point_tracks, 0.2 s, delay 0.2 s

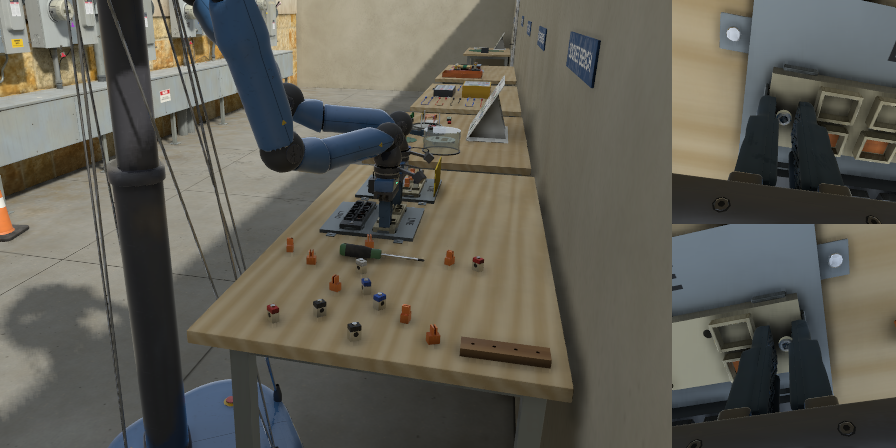R 130 -7 1549, -1 94 34, -27 33 -91, 14. L 176 -69 1718, 0 94 34, -26 33 -91, 14. Base. Camera 564, 0 -94 -34
0: (386.0, 176.3, 1.508)
1: (385.6, 218.2, 1.564)
2: (383.2, 222.3, 1.533)
10: (396.8, 159.4, 1.677)
11: (394.2, 201.2, 1.703)
12: (396.2, 197.7, 1.734)
base: (0.000, 0.000, 0.000)

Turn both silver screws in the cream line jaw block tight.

0: (386.0, 176.0, 1.507)
1: (385.2, 218.8, 1.558)
2: (383.7, 221.2, 1.539)
10: (396.8, 159.3, 1.677)
11: (394.7, 200.4, 1.709)
12: (395.8, 198.3, 1.728)
